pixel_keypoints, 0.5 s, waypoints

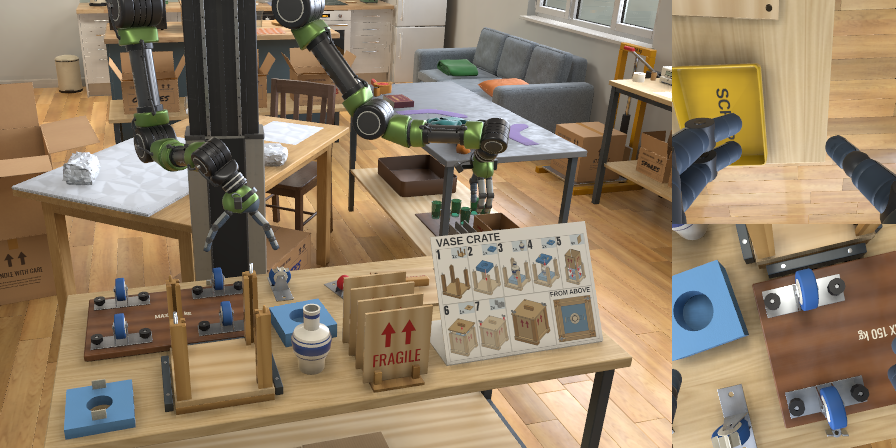R -236 57 1741, 0 100 9, -99 1 -14, 126, tips 0 -85 140, 12 84 141, -12 84 141. L 415 -61 2036, -2 92 40, -14 -40 91, 63, tips 0 40 146, 12 -39 146, -12 -39 146. Base. Camera 952, 2 -92 -40

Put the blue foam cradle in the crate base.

R400469540429536543373537549t500500500i500500500m500500500 L644409500636458502646476498t500501499i500500500m500500500
